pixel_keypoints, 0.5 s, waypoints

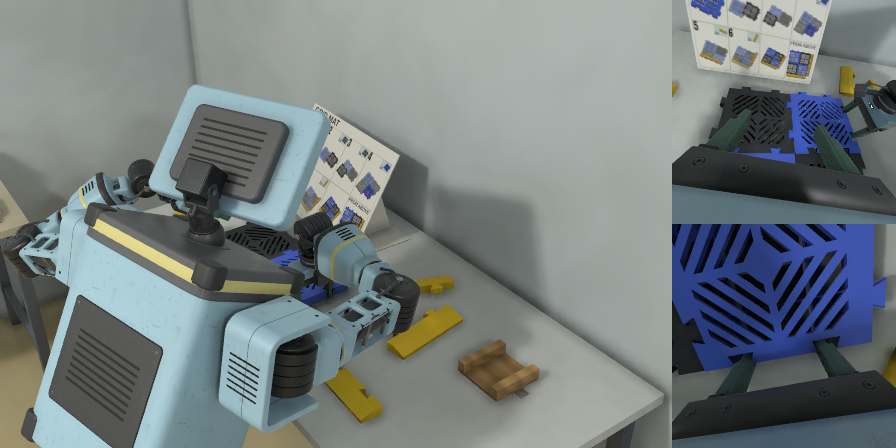R -56 181 1973, -3 80 59, 82 -32 47, 78. L -287 -43 2026, 77 30 56, 40 46 -79, 88. Base. Camera 1978, -3 -86 -51

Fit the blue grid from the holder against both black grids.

R477554500456624499496599502 L342449500
